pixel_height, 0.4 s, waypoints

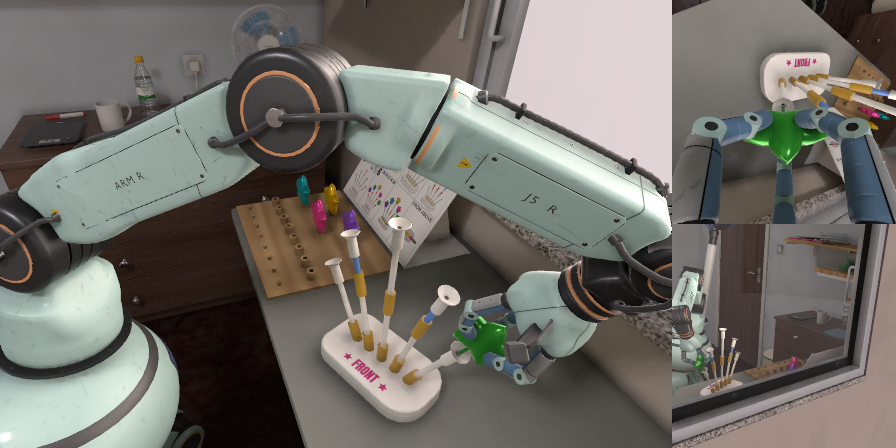R 208 424 371, -34 87 35, -16 -42 89, 31, tips 0 -22 145, 19 11 145, -23 14 146. Base. Camera 652, 2 56 83, 100 -3 0

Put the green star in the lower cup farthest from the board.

R481341221500500500484t499504499i494503499m517490492 B500500500
